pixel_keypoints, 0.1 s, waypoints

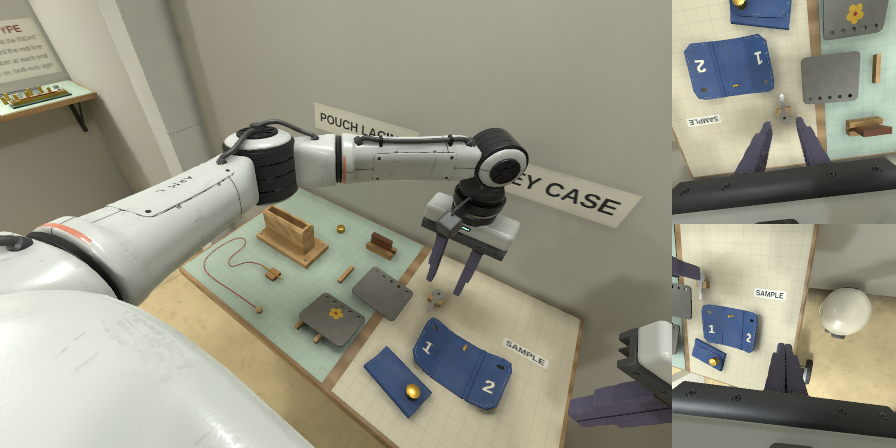R 320 242 386, -20 62 76, 76 59 -27, 0. L 206 106 564, 0 74 67, -80 -41 45, 42. Base. Camera 508, 0 -75 -67

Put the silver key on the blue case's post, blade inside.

R843751502736768503755789499 L626514502593572501625595500 B499500500
